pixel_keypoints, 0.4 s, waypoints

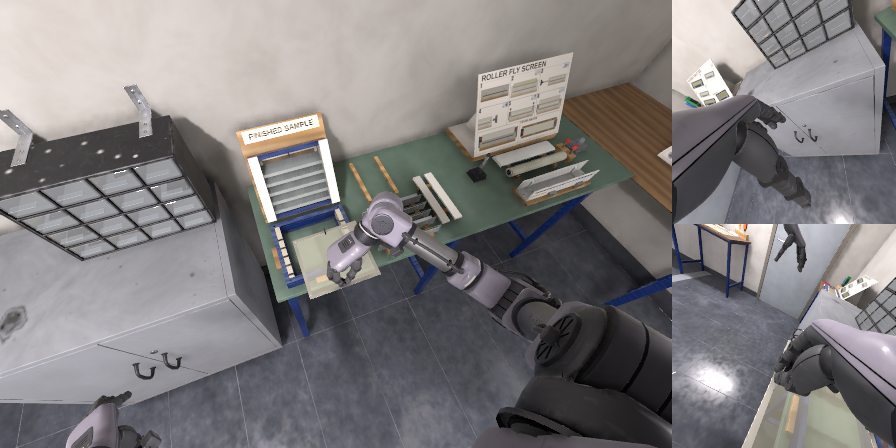R 24 147 756, 2 71 70, -93 27 -25, 0, tips 15 41 124, 21 54 125, 5 53 125, -12 42 56, -28 39 51. L -378 378 555, 0 53 85, 74 57 -35, 96, tips 15 12 123, 26 -105 124, 5 -106 125, -16 -106 122, -40 -102 103. Base. Head -48 58. Camera 887, 0 -53 -85

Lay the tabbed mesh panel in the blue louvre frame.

R483493665491541633485544633t504525489i499486494m500487493r500501500l500501499 L256802500 E501500
